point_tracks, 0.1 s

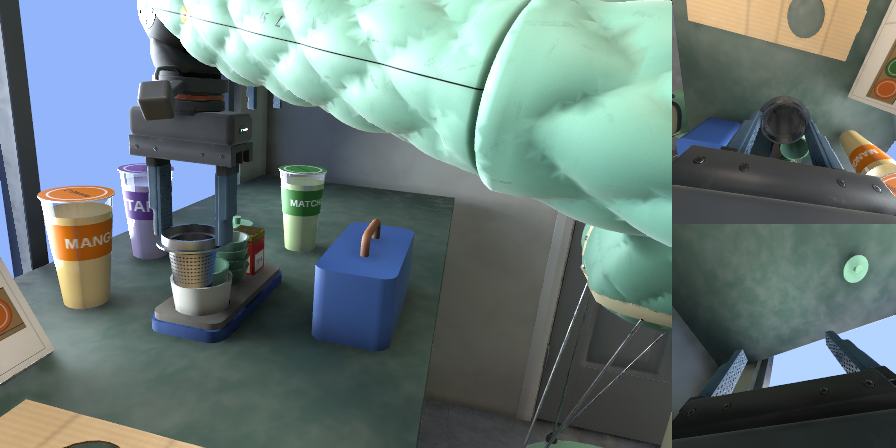R -177 -302 1212, -6 96 29, -40 24 -89, 110. L -149 4 503, -7 96 28, -96 -14 24, 60. Camera 327, 6 -96 -29
0: (265.5, 52.4, 1.177)
1: (277.6, 102.3, 1.270)
2: (250.3, 103.4, 1.155)
10: (190.5, 109.2, 0.469)
11: (158.6, 221.4, 0.513)
12: (227.0, 232.4, 0.494)

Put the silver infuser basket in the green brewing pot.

0: (265.5, 52.5, 1.177)
1: (277.4, 102.4, 1.269)
2: (250.2, 103.5, 1.154)
10: (194.7, 106.6, 0.520)
11: (169.4, 209.4, 0.562)
12: (224.0, 217.7, 0.546)
